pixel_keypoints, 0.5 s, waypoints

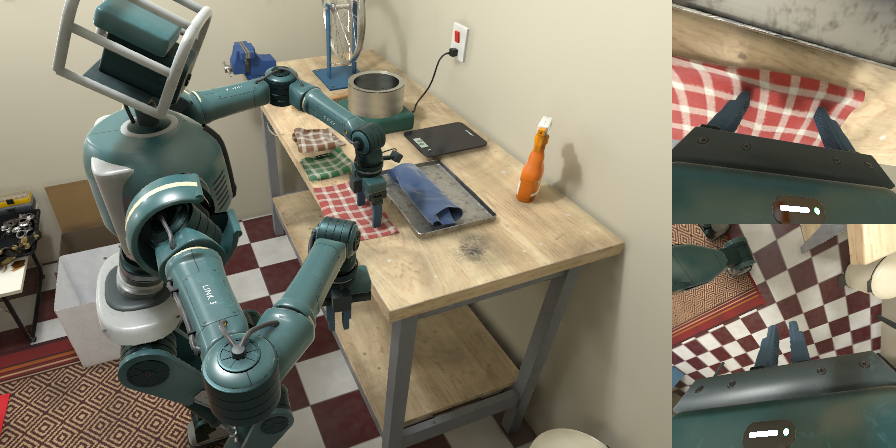R 5 187 946, 1 79 61, 99 -11 13, 16. L 83 -32 1276, 4 79 62, 34 57 -75, 90. Base. Camera 1647, -1 -79 -61

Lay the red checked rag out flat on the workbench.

R501576500 L539420506 B500500500
